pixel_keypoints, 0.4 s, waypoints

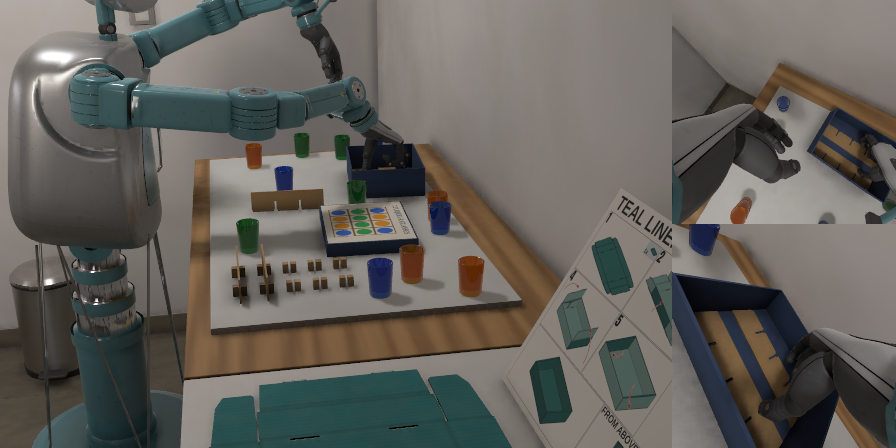R 112 -111 1960, 2 95 30, 90 -15 41, 43, tips 15 5 124, 15 81 112, 6 44 74. L -10 -355 2085, 12 91 -41, -40 -33 -86, 22, tips 15 -28 124, 21 -65 125, 4 -65 125. Base. Camera 613, -3 -94 -34

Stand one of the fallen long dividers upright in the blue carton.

R550348503539427507561423501t499506492i500499496m500499500 L489220500490273499499287501t500500500i500500500m500500500
